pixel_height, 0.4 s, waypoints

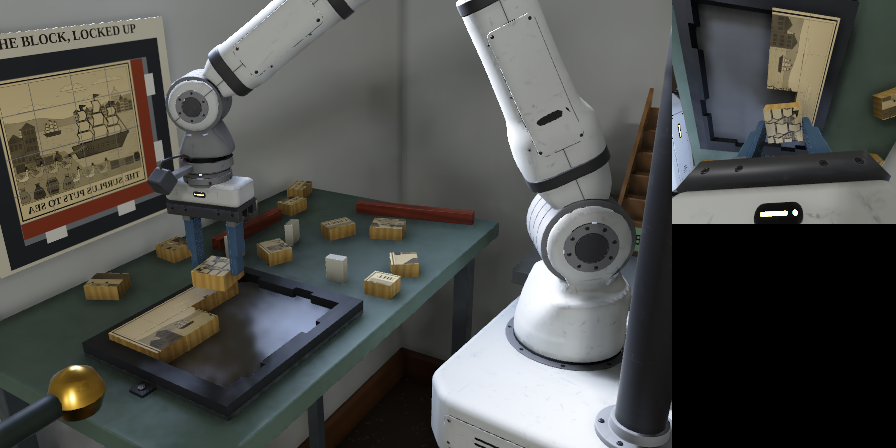R -177 377 824, 0 100 1, -93 -1 38, 50. Base. Camera 461, -1 37 93, 100 4 0

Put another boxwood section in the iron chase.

R225278067499523500491 B500500500
